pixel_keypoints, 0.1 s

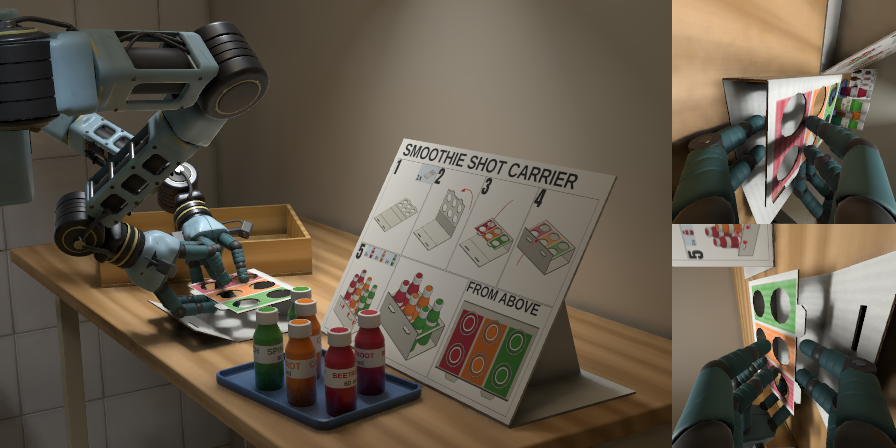R -182 93 1566, 74 42 53, -45 89 -9, 28, tips 19 -21 131, 19 24 130, -19 21 131, -19 -21 131. L -165 101 1642, 42 73 -54, 29 -67 -68, 41, tips 19 29 130, 19 -28 131, -19 -28 131, -19 30 131. Base. Camera 471, -3 -98 -21

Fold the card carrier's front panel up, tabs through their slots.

R290530491367563491352604491t500500500i500498501m500500500r500500500 L365519501397579496386630505t500500501i500479501m500477501r500501500 B500500500
